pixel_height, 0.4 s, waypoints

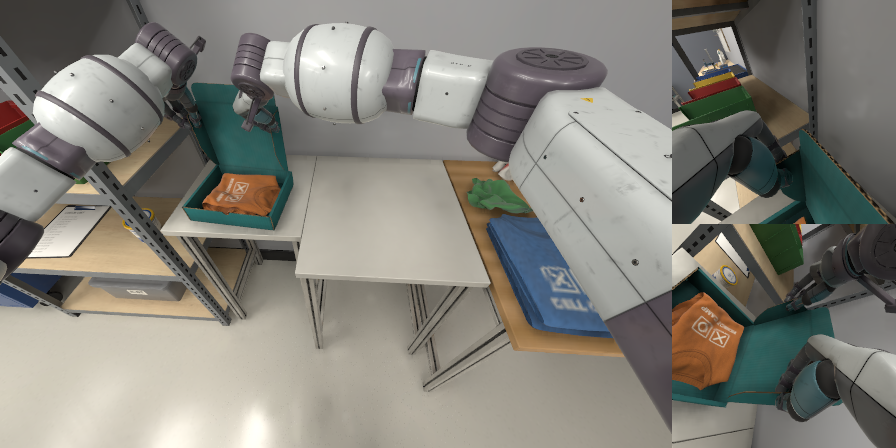R -187 345 686, 31 81 50, -85 0 52, 0, tips 21 48 153, 29 64 154, 5 67 154. L -430 350 728, 10 94 33, 96 0 -29, 0, tips 21 -48 153, 27 -65 154, 6 -66 154. Base. Head 0 48. Camera 584, 0 74 67, 100 0 0

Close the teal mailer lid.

R268125238500528499500t504526489i499483493m501492496 L192120235500499500501t505474489i502517492m501509496
